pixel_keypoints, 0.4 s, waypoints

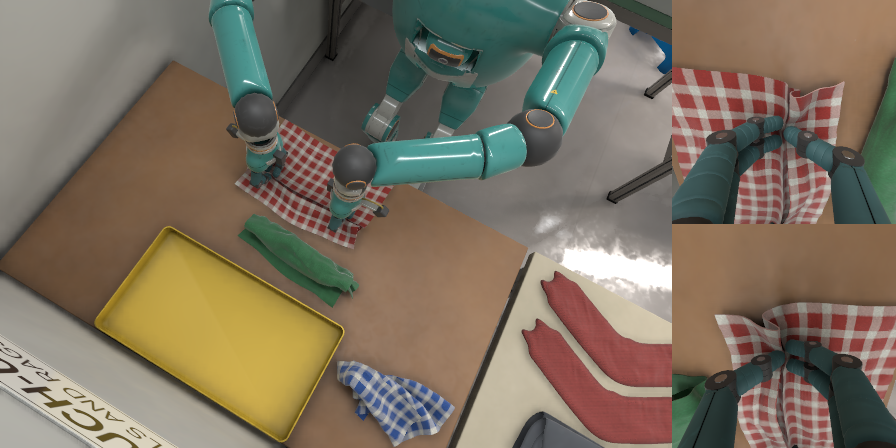R -147 -110 930, -6 31 95, 50 -82 29, 0, tips 0 -7 142, 12 10 144, -12 9 144. L 15 -18 911, -6 32 95, -50 81 -31, 0, tips 0 8 142, 12 -9 144, -12 -9 144. Base. Camera 1669, 7 -32 -95

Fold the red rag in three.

R427387505427435502437415507t500488504i500507503m500509503 L511456505502499502510476508t500511504i500491503m500491503 B500500500
